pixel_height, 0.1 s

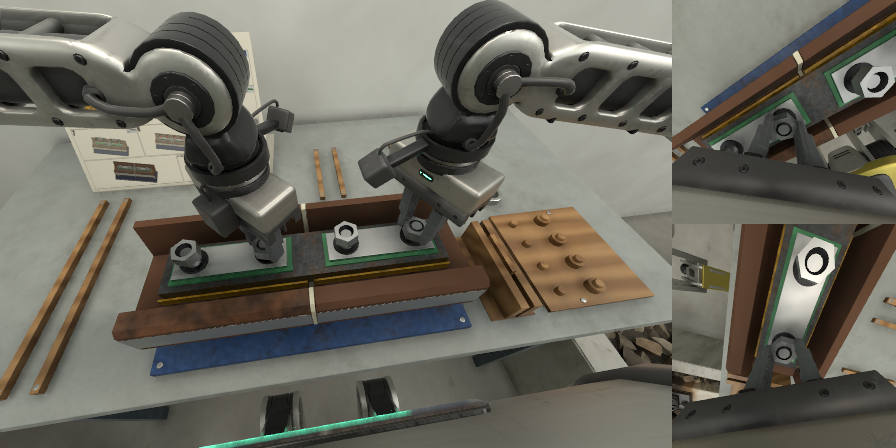R 112 288 216, 0 100 -1, -61 0 79, 29. L -95 288 187, 0 100 0, 80 0 -60, 29. Base. Head -8 53. Camera 445, 0 79 61, 100 0 0

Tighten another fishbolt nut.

R416225157501554499471 L263243156500553500471 B500500500
